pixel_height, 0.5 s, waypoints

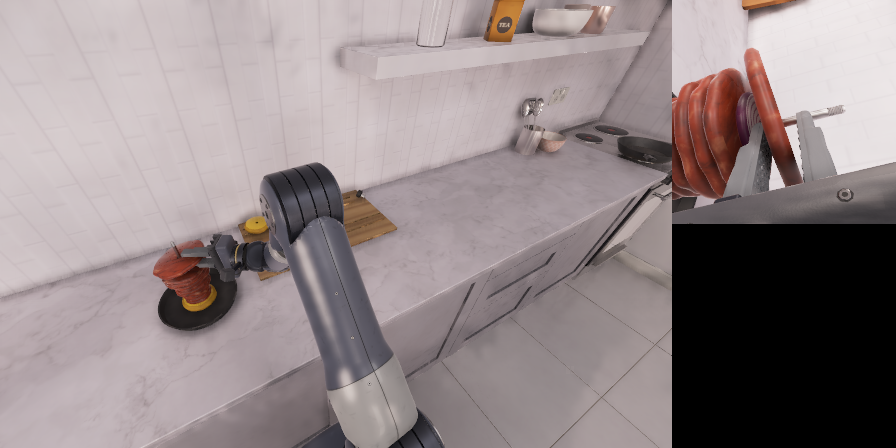R -368 511 490, -100 8 5, -8 -100 1, 23. Base. Camera 701, 0 63 77, 100 0 0

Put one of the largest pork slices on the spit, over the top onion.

R197257192500500500499 B500500500
